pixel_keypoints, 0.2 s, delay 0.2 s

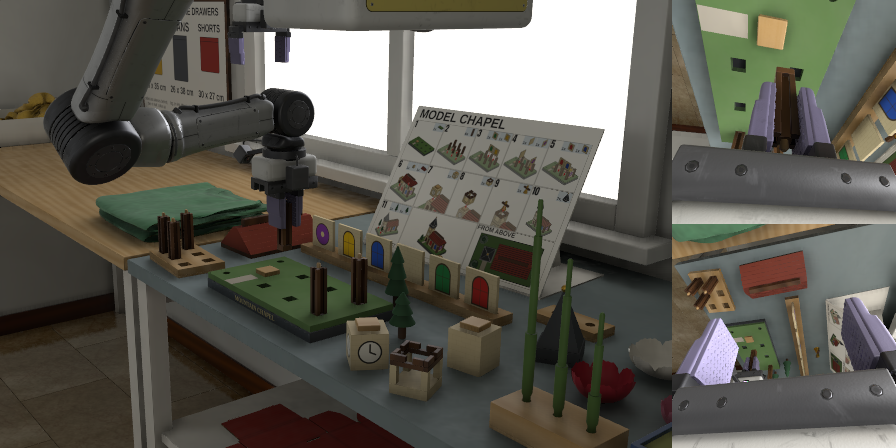R -153 -335 1646, -1 97 26, 79 -15 59, 94. L -84 -9 1337, -1 97 26, 80 -14 58, 18. Base. Camera 459, 1 -97 -26

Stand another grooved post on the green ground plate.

R423159500 L489401457494512454483515461 B500500500
